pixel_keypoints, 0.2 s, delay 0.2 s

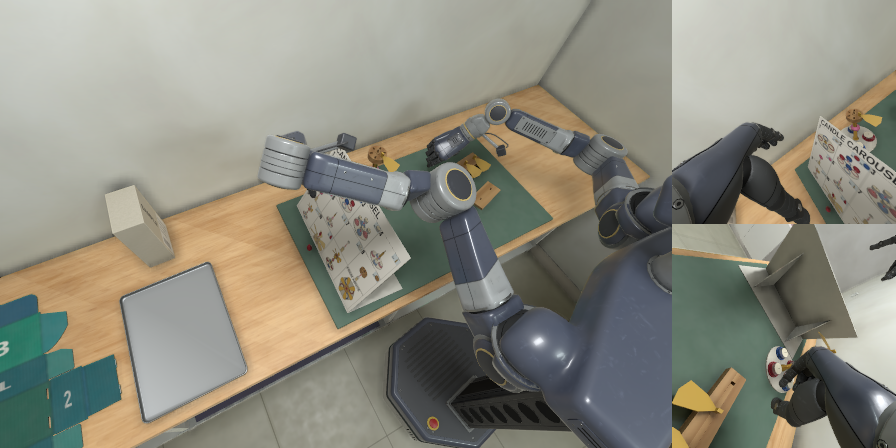R 323 -204 1102, -25 25 94, -81 47 -34, 8, tips 16 30 124, 15 63 126, 7 44 74, -10 40 66, -21 39 60. L -66 -118 723, 13 37 92, 27 88 -39, 96, tips 15 12 123, 21 -106 124, 4 -106 125, -13 -107 122, -28 -104 102. Base. Camera 981, 4 -51 -86

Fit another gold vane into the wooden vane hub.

R625400549607419544602425545t500500500i500500499m500500500r500500500l501500499 L455367500
